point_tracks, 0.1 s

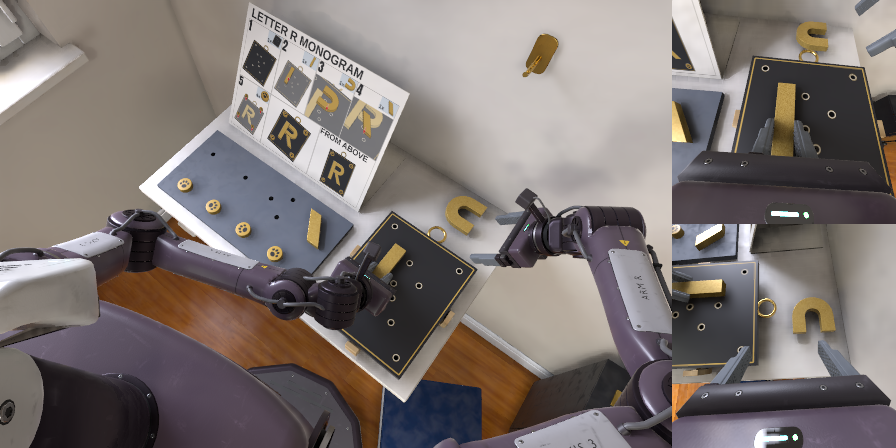R 313 30 904, -43 6 90, 60 -72 34, 96. L 89 100 904, 42 -14 90, 78 56 -29, 27. Base. Camera 906, -2 -44 -90
0: (539.1, 235.9, 0.795)
1: (475.0, 259.4, 0.884)
2: (502.8, 217.5, 0.923)
10: (356.0, 288.1, 0.796)
11: (388.0, 279.2, 0.897)
12: (369.4, 265.6, 0.910)
base: (0.000, 0.000, 0.000)

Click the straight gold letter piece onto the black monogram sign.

0: (539.0, 236.1, 0.795)
1: (474.9, 259.6, 0.883)
2: (502.8, 217.6, 0.922)
10: (355.7, 288.3, 0.793)
11: (382.8, 275.4, 0.897)
12: (374.6, 269.3, 0.903)
base: (0.000, 0.000, 0.001)
